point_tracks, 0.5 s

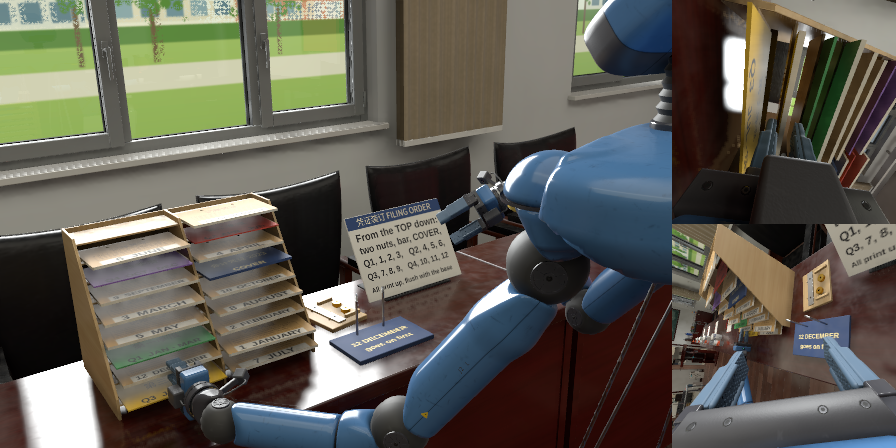R 266 9 1545, -84 52 17, 44 47 77, 94. L -327 298 1347, -56 -23 79, -3 -95 -30, 20. Base. Camera 1509, -3 -95 -30
0: (494.3, 200.2, 1.525)
1: (441.3, 215.3, 1.501)
2: (456.3, 238.0, 1.588)
10: (197.9, 394.9, 1.252)
11: (173.3, 360.4, 1.341)
12: (175.3, 378.0, 1.353)
base: (0.000, 0.000, 0.000)

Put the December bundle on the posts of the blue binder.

0: (494.3, 200.2, 1.525)
1: (441.3, 215.4, 1.501)
2: (456.3, 238.1, 1.588)
10: (195.6, 392.7, 1.260)
11: (171.7, 363.1, 1.352)
12: (172.8, 371.9, 1.358)
